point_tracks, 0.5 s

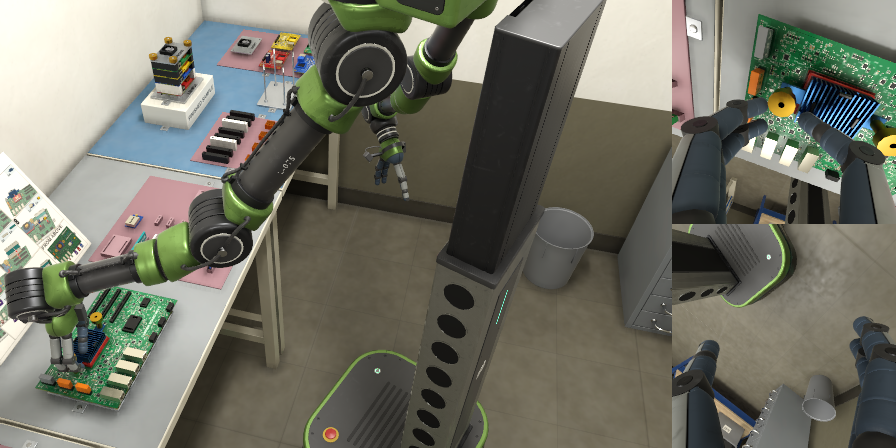R 168 -108 1837, 9 89 45, -43 -38 82, 126, tips 0 -75 146, 12 74 147, -12 74 147. L -513 263 1236, 1 83 56, 3 -56 83, 29, tips 0 23 145, 12 -24 147, -12 -23 146. Base. Camera 2000, 2 -72 -70
0: (390.0, 148.3, 1.783)
1: (404.8, 194.9, 1.778)
2: (379.6, 178.7, 1.897)
3: (0.000, -0.075, 0.146)
4: (0.012, 0.074, 0.147)
5: (-0.012, 0.074, 0.147)
10: (61.4, 309.9, 1.168)
11: (81.7, 346.0, 1.256)
12: (72.5, 364.3, 1.215)
13: (0.000, 0.023, 0.145)
14: (0.012, -0.024, 0.147)
15: (-0.012, -0.023, 0.146)
base: (0.000, 0.000, 0.000)

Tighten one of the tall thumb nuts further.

0: (389.4, 148.3, 1.785)
1: (404.3, 194.8, 1.779)
2: (379.2, 178.7, 1.899)
10: (47.3, 310.6, 1.163)
11: (65.2, 346.1, 1.253)
12: (72.5, 362.4, 1.215)
13: (0.000, 0.028, 0.147)
14: (0.012, -0.023, 0.147)
base: (0.000, -0.001, -0.003)
